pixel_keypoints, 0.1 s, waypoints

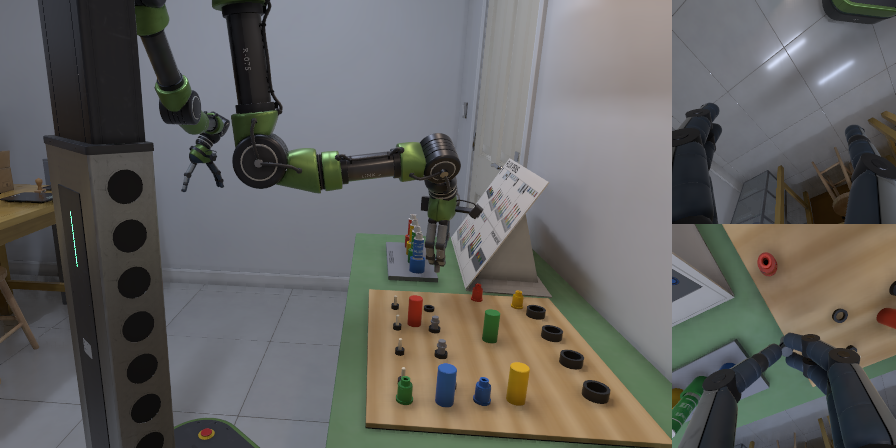R 225 74 1042, -3 97 24, -44 20 -87, 2, tips 0 -11 145, 12 8 147, -12 8 146. L -498 -143 1768, -2 97 26, -70 17 -69, 126, tips 0 75 145, 12 -74 147, -12 -74 147. Base. Camera 433, 2 -97 -26

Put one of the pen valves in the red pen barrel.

R606441577603513574601516580t500503499i500497499m500497499 L365394500349445500384438500 B500500500
